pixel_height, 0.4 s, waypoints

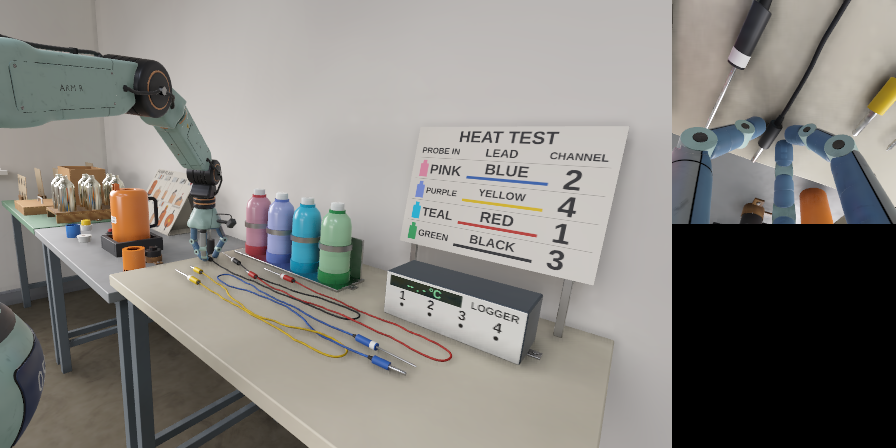R -373 325 1003, -3 100 6, -74 2 -68, 16, tips 0 -29 147, 8 5 146, -9 5 147. Base. Camera 345, 1 20 98, 100 -6 0

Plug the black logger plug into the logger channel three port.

R204255020500500500502t500496500i499500500m500500499
